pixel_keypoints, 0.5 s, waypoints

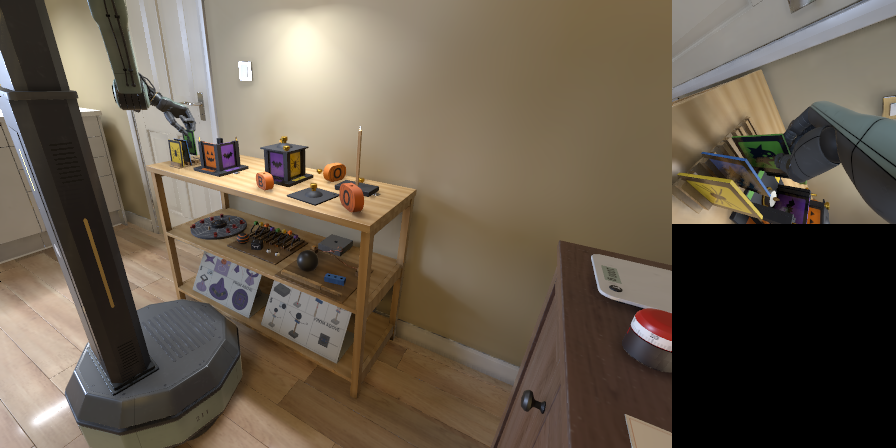R -692 -424 1502, 48 87 11, 45 -36 82, 0, tips 21 51 146, 28 69 148, 5 67 147, -13 48 80. Base. Camera 1185, 3 -91 -42

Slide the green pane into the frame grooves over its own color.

R337307470355343491357342493t503520491i499489496m501491496r500501499 B500500500
